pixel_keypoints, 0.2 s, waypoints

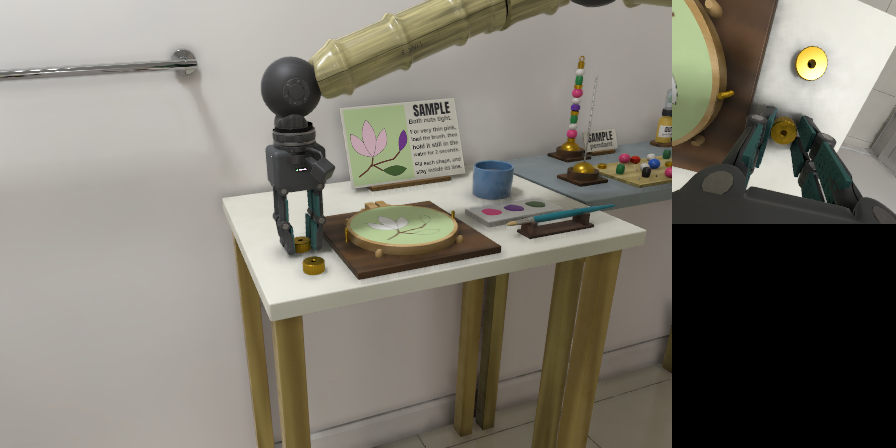R -57 20 843, 3 93 37, -94 15 -31, 31. Base. Camera 351, -3 -93 -37

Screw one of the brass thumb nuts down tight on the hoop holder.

R459408500476514498451520502 B500500500
